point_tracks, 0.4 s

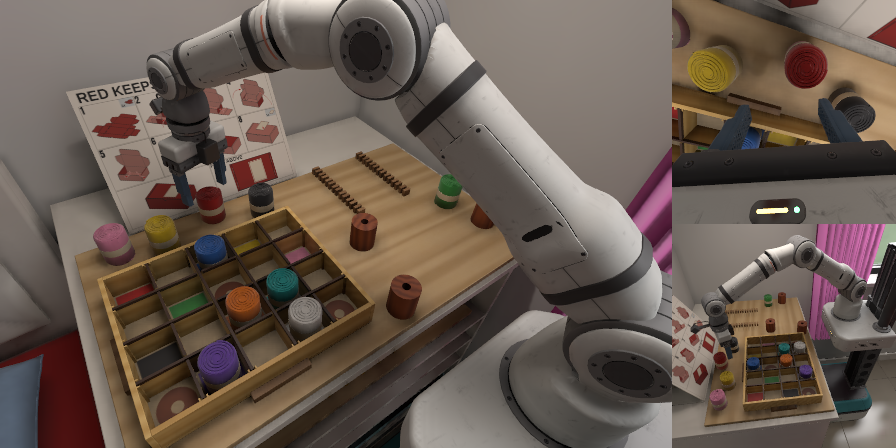R -259 -71 731, -5 74 67, 54 -55 64, 76. Base. Camera 593, 5 -73 -68
0: (190.7, 132.3, 0.651)
1: (184.3, 199.6, 0.701)
2: (221.6, 175.8, 0.762)
base: (0.000, 0.000, 0.000)

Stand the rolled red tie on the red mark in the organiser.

0: (192.3, 124.1, 0.687)
1: (184.0, 187.2, 0.741)
2: (223.3, 167.7, 0.797)
